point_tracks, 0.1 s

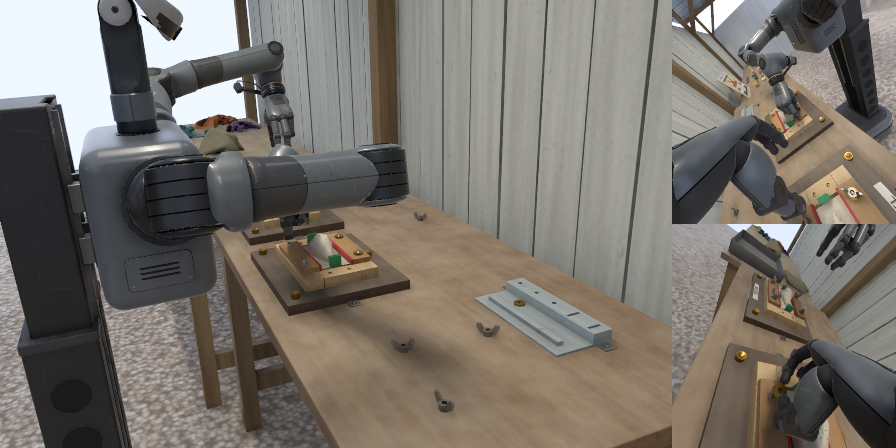R -104 29 1358, 5 95 32, 13 -33 94, 6, tips 17 29 108, 25 60 109, 6 44 65, -13 42 58. L -156 -212 1577, 6 94 32, -36 -28 89, 71, tips 16 -3 123, 27 -90 125, 6 -90 125, -13 -40 66. Base. Camera 542, -6 -94 -32
0: (286.3, 185.8, 1.320)
1: (289.3, 237.6, 1.346)
2: (291.5, 233.7, 1.371)
3: (0.017, 0.029, 0.108)
4: (0.025, 0.060, 0.109)
5: (0.006, 0.044, 0.065)
6: (-0.013, 0.042, 0.058)
10: (272.8, 99.5, 1.538)
11: (272.7, 141.9, 1.617)
12: (281.7, 147.4, 1.537)
13: (0.016, -0.003, 0.123)
14: (0.027, -0.090, 0.125)
15: (0.006, -0.090, 0.125)
16: (-0.013, -0.040, 0.066)
base: (0.000, 0.000, 0.000)

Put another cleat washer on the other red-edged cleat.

0: (286.1, 187.2, 1.321)
1: (289.4, 238.4, 1.351)
2: (291.1, 235.4, 1.369)
3: (0.017, 0.034, 0.106)
4: (0.025, 0.056, 0.107)
6: (-0.013, 0.042, 0.059)
10: (272.9, 99.4, 1.537)
11: (272.8, 141.8, 1.617)
12: (281.9, 147.3, 1.536)
14: (0.028, -0.090, 0.125)
